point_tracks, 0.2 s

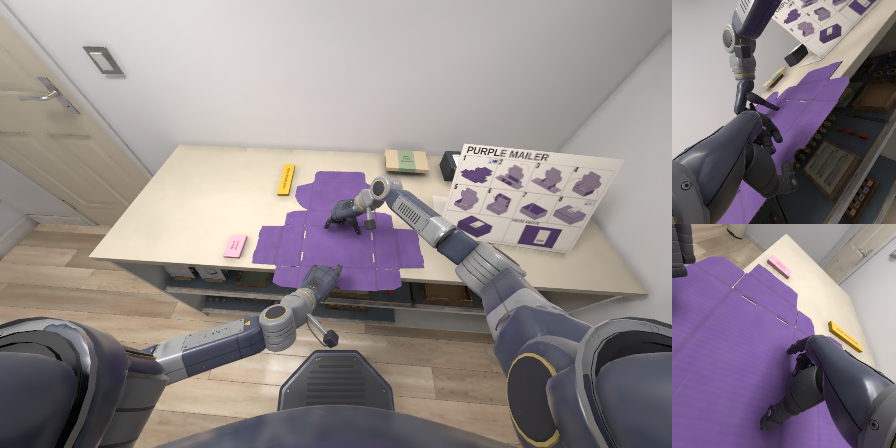R 22 18 783, -1 58 81, -98 -17 11, 72, tips 15 -13 123, 15 105 124, 6 44 75, -10 40 66, -21 39 60. L -10 178 661, 18 30 94, -49 86 -18, 18, tips 17 -24 106, 17 -70 108, 6 -44 75, -10 -40 66, -22 -40 59. Base. Head 0 54. Camera 654, 0 -59 -81
0: (342.4, 206.1, 0.685)
1: (354.3, 230.6, 0.777)
2: (328.3, 226.0, 0.788)
3: (0.015, -0.013, 0.123)
4: (0.015, 0.105, 0.124)
5: (0.006, 0.044, 0.075)
6: (-0.010, 0.040, 0.066)
7: (-0.021, 0.039, 0.060)
10: (321.9, 281.1, 0.548)
11: (328.4, 289.2, 0.657)
12: (334.7, 277.5, 0.664)
13: (0.017, -0.024, 0.106)
14: (0.017, -0.070, 0.108)
15: (0.006, -0.044, 0.075)
16: (-0.010, -0.040, 0.066)
17: (-0.022, -0.040, 0.059)
base: (0.000, 0.000, 0.000)
head: (0.000, 0.941)

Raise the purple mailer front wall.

0: (342.7, 210.1, 0.700)
1: (352.5, 233.6, 0.792)
2: (331.1, 229.9, 0.801)
3: (0.016, 0.012, 0.128)
4: (0.014, 0.092, 0.127)
5: (0.006, 0.043, 0.075)
6: (-0.010, 0.041, 0.066)
7: (-0.021, 0.038, 0.060)
10: (321.1, 285.8, 0.562)
11: (328.7, 291.0, 0.673)
12: (334.7, 279.7, 0.678)
15: (0.007, -0.044, 0.074)
16: (-0.011, -0.040, 0.066)
17: (-0.021, -0.040, 0.060)
head: (0.001, 0.939)
